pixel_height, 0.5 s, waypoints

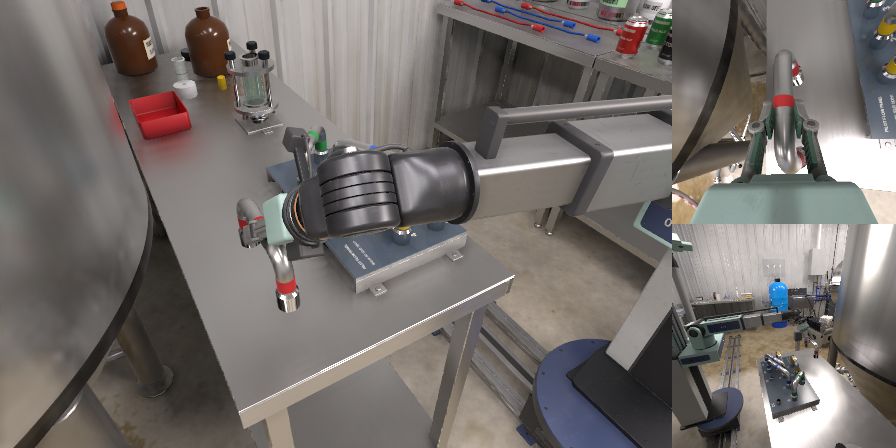R -107 397 463, -54 65 54, 83 31 46, 24. Base. Camera 556, -2 64 77, 100 2 0

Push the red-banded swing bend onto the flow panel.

R324135217500500500476 B500500500
